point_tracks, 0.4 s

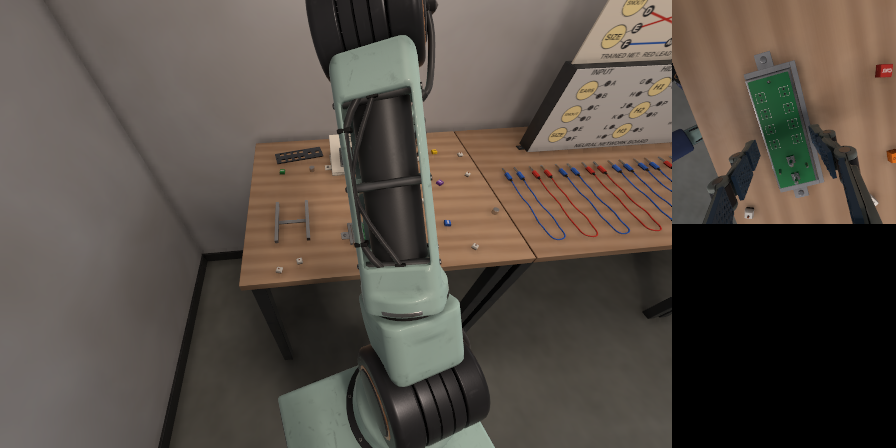R 136 -11 800, -1 64 77, -11 -76 64, 70. Base. Camera 665, 0 -64 -77
0: (390.9, 186.8, 0.708)
1: (387.8, 231.6, 0.772)
2: (380.8, 207.0, 0.829)
base: (0.000, 0.000, 0.000)

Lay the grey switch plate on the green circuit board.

0: (391.6, 182.2, 0.697)
1: (388.4, 228.2, 0.760)
2: (381.2, 203.5, 0.818)
